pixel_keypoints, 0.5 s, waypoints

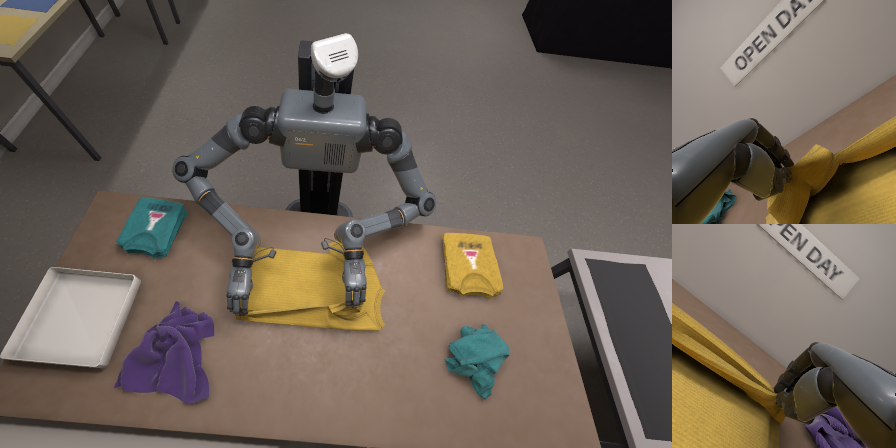R -294 272 1009, -10 87 48, -2 48 -88, 0, tips 16 44 121, 24 55 125, 6 57 124, -13 50 121. L 44 246 1005, -3 87 49, -15 -49 86, 0, tips 16 -45 121, 24 -56 125, 6 -56 124, -13 -52 121. Base. Camera 1085, 7 -49 -87

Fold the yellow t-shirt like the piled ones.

R408574517410616511408623511t504519491i499483493m500493497r500500500 L512558554511600546512605547t504481491i499516493m500507497r500500500
